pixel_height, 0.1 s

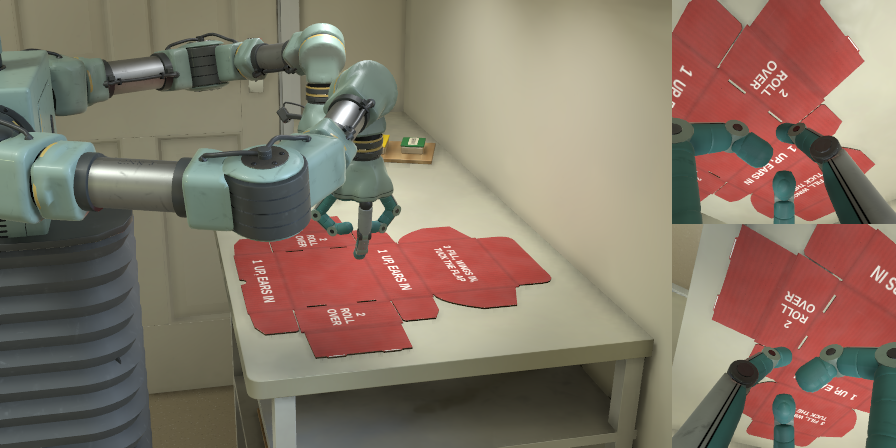R 34 522 1225, -1 100 5, -17 -5 98, 10, tips 0 0 147, 17 10 108, -16 9 108. L -23 528 1550, 1 100 -5, 10 5 99, 10, tips 0 0 147, 17 -9 108, -17 -9 108. Base. Camera 641, 0 37 93, 100 0 0

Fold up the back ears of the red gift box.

R366255104500500500499t500500500i500500500m500500500 L325186102500468501501t500500500i500500500m500500500 B500500500
